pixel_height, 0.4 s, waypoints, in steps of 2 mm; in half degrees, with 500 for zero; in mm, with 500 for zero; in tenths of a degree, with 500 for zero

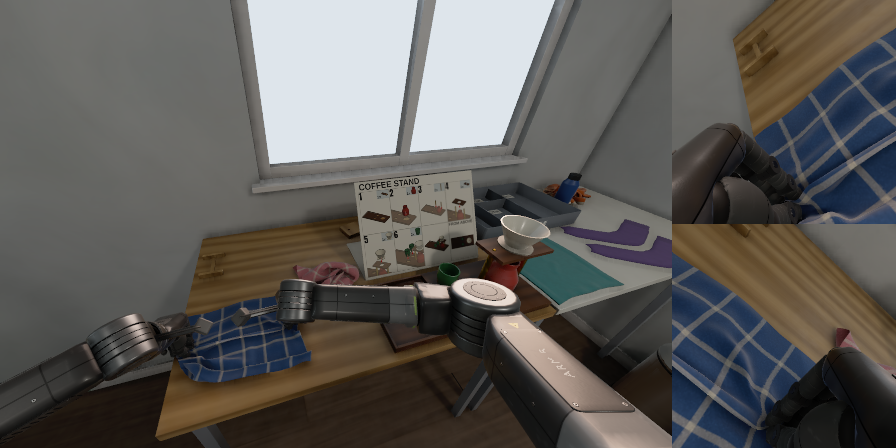R -113 559 392, 0 100 0, -32 0 95, 0, tips 15 40 125, 21 49 125, 4 49 125, -12 47 122, -28 49 109. L -334 559 319, 0 100 0, 32 0 -95, 0, tips 14 -39 125, 22 -50 126, 4 -49 125, -13 -47 122, -28 -49 109. Base. Camera 1354, 1 55 83, 100 -1 0

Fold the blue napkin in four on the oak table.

R287316406500500500501t504530485i498483492m501493496r500501500l500500500 L183344406499500500500t504470485i497519491m501507496r500500500l500500500 B500500500
